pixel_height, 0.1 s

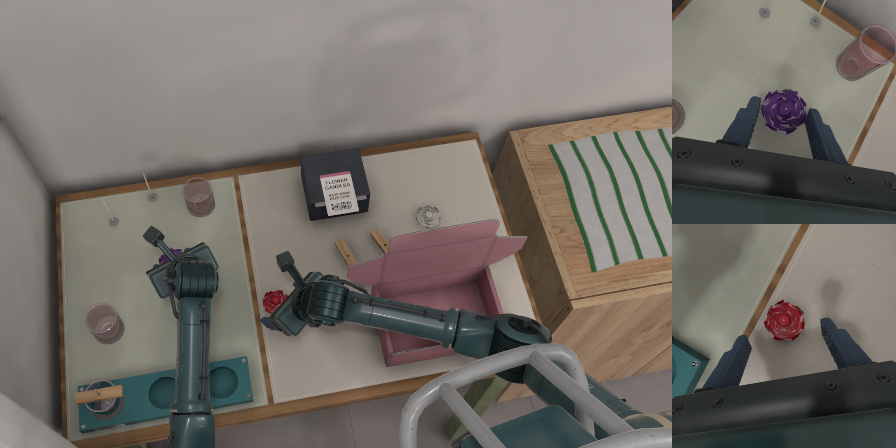R -66 1313 514, -39 86 32, 62 -1 78, 80. L -269 1280 582, -34 79 52, 84 1 54, 52. Base. Camera 1353, 2 89 46, 100 -2 0

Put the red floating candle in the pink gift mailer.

R281303034500500500497 L173261073500500500497 B500500500
